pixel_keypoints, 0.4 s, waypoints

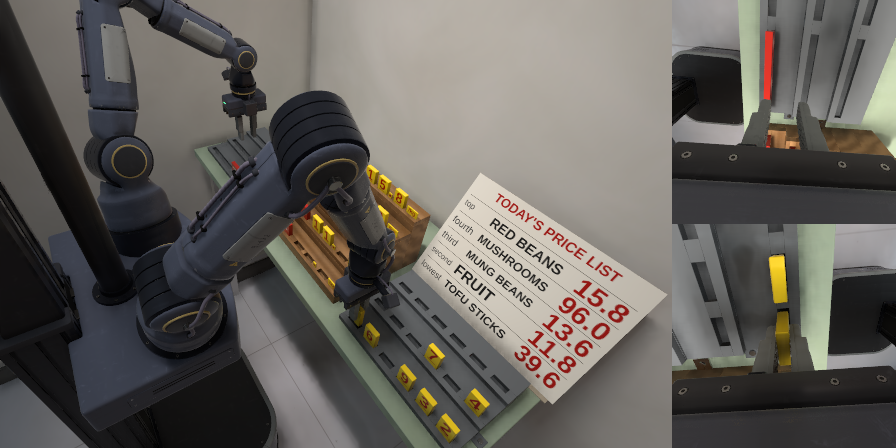R 47 194 852, -8 74 67, -82 33 -46, 11. L -259 -263 1126, -8 74 67, 82 -33 46, 27. Base. Camera 737, 8 -74 -67

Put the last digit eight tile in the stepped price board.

R514521515512576511504581517 L408306500418362500404367500 B500500500
